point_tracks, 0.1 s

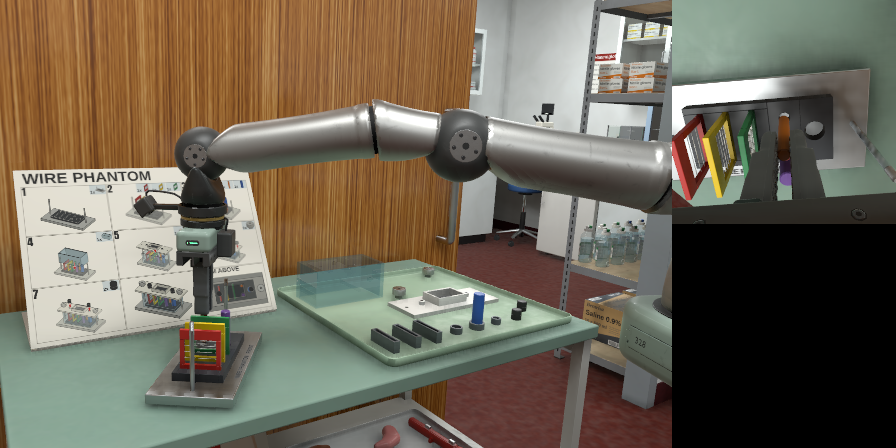R -198 120 864, -4 98 19, 3 -19 98, 9. Base. Camera 1242, 4 -98 -19
0: (202.0, 224.3, 0.841)
1: (200.0, 306.2, 0.850)
2: (205.0, 299.9, 0.878)
base: (0.000, 0.000, 0.000)

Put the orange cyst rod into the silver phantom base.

0: (202.0, 228.1, 0.842)
1: (200.8, 308.8, 0.855)
2: (204.3, 304.4, 0.875)
